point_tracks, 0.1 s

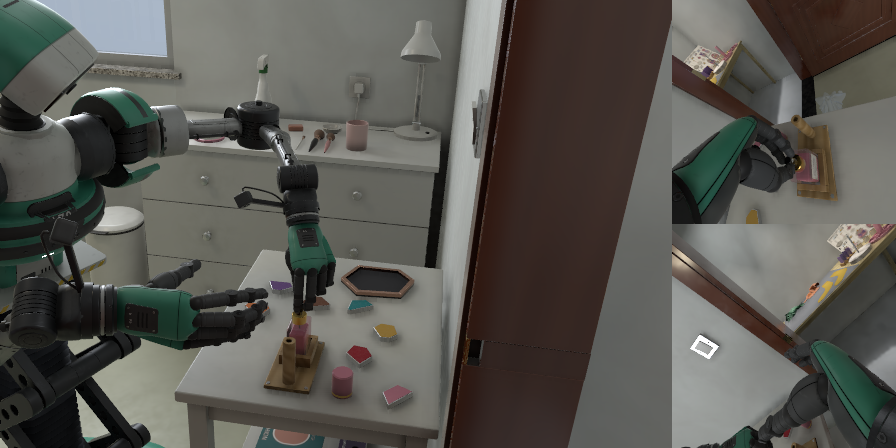R -143 74 820, 59 -24 78, 80 32 -51, 96, tips 15 -12 123, 21 106 124, 4 106 125, -13 107 122, -28 104 102. L -63 139 1135, -5 91 41, -29 -40 87, 5, tips 15 -36 124, 24 -57 125, 6 -55 125, -10 -40 65, -21 -39 58. Camera 708, 4 -91 -41
0: (147.8, 313.3, 0.727)
1: (192.7, 265.0, 0.850)
2: (257.1, 298.1, 0.791)
3: (0.015, -0.012, 0.123)
4: (0.021, 0.106, 0.124)
5: (0.004, 0.106, 0.125)
6: (-0.013, 0.107, 0.122)
7: (-0.028, 0.104, 0.102)
10: (301.3, 240.3, 1.086)
11: (297.9, 297.6, 1.146)
12: (301.2, 304.8, 1.124)
13: (0.015, -0.036, 0.124)
14: (0.024, -0.057, 0.125)
15: (0.006, -0.055, 0.125)
16: (-0.010, -0.040, 0.065)
17: (-0.021, -0.039, 0.058)

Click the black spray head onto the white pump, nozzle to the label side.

0: (147.7, 313.2, 0.727)
1: (192.6, 264.9, 0.850)
2: (257.0, 298.0, 0.791)
10: (301.1, 241.2, 1.086)
11: (298.0, 299.3, 1.144)
12: (300.7, 305.0, 1.126)
13: (0.016, -0.044, 0.121)
14: (0.023, -0.053, 0.124)
15: (0.006, -0.051, 0.123)
16: (-0.010, -0.040, 0.062)
17: (-0.020, -0.039, 0.055)
